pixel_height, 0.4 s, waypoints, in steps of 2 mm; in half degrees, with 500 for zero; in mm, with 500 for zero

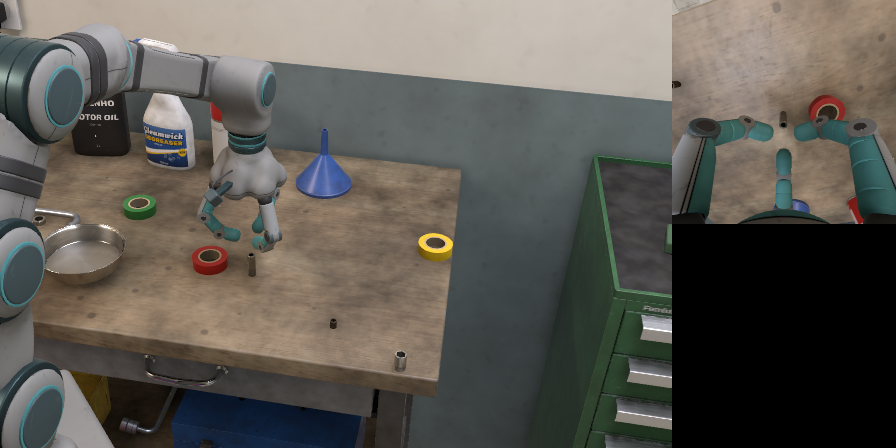R -123 797 1139, -1 100 0, -57 -1 82, 32, tips 0 -26 161, 22 13 161, -23 13 161. Camera 1771, 2 56 83, 100 -3 0

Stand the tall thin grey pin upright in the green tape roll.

R251263462500500499501t500500500i500500500m500500500
